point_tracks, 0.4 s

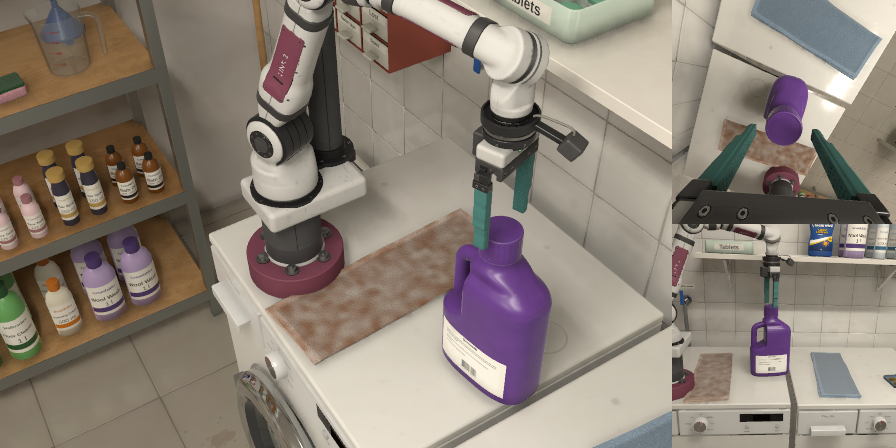R 216 -4 1079, 6 75 66, -67 53 -53, 80. Camera 1025, -6 -75 -66
0: (506.8, 145.4, 0.999)
1: (521.1, 200.1, 1.105)
2: (478.1, 240.3, 1.052)

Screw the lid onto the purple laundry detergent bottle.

0: (490.3, 100.4, 0.976)
1: (506.3, 160.7, 1.082)
2: (461.5, 199.6, 1.029)
